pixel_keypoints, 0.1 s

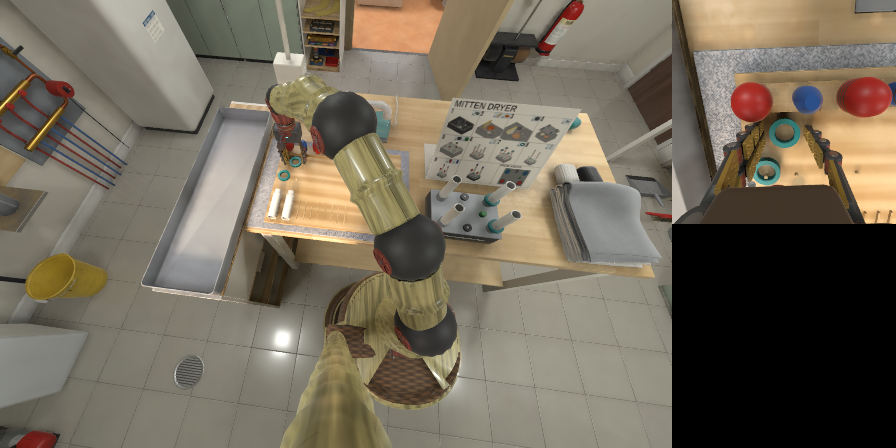R -173 -273 940, 0 38 92, 99 11 -4, 63. Base. Camera 796, 0 -38 -92

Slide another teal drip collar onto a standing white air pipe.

R453370499453400498463402500 B500500500
